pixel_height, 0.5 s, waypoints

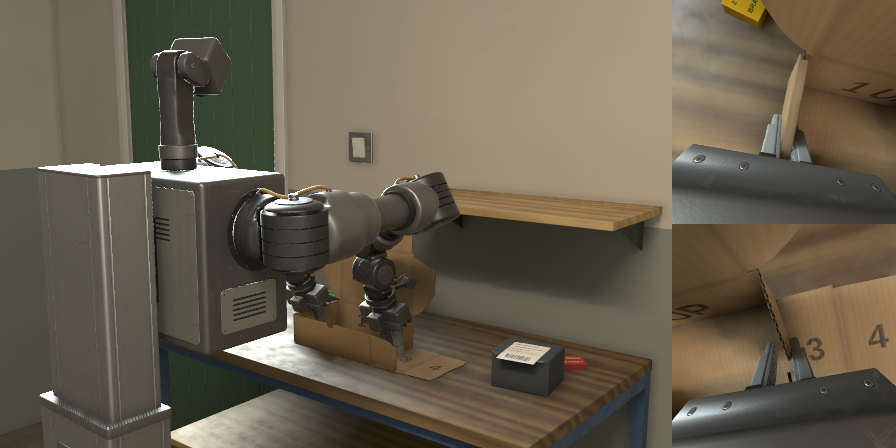R 131 579 1725, 24 93 26, 74 0 -67, 20. L -42 570 1883, 31 88 35, 74 0 -67, 10. Base. Camera 598, 0 17 99, 100 1 0

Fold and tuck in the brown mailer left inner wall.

R376343018500500500499 L304321025501500498498 B500500500
